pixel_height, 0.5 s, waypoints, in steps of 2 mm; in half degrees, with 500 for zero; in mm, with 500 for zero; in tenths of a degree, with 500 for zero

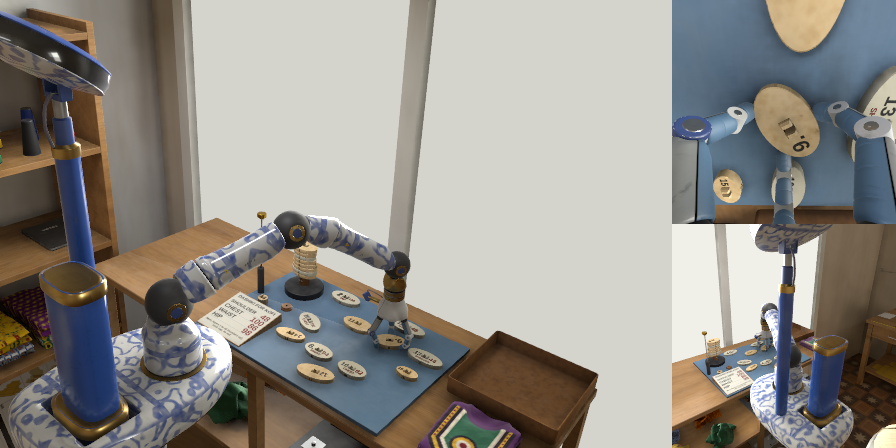R 205 1081 1512, 1 100 0, 92 -1 38, 64, tips 0 -40 147, 35 20 146, -34 19 146. Base. Camera 1960, 2 43 90, 100 -4 0

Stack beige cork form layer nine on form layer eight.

R379309479500517499485t500506499i492495498m506497499 B500500500
